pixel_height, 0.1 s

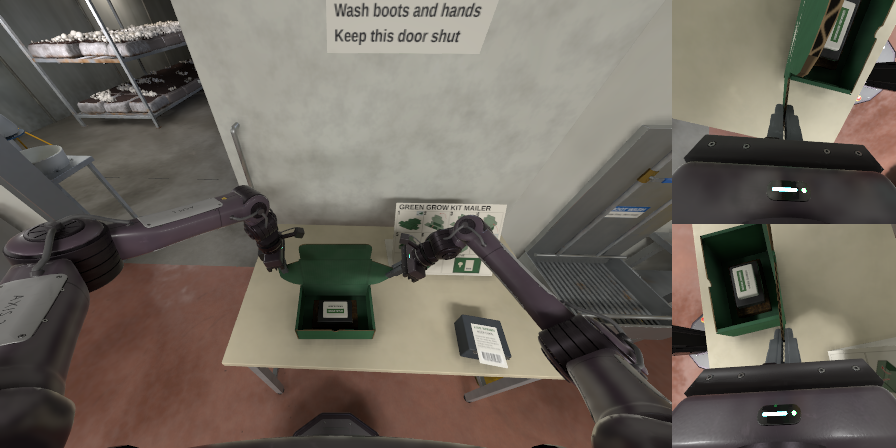R 180 643 410, -56 82 9, 16 0 99, 2. L -167 620 412, 13 99 2, 15 0 -99, 2. Base. Head 0 45. Camera 818, 0 71 71, 100 0 0

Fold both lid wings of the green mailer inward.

R388278174500533500501 L284272197500467500501 B500500500 E500500
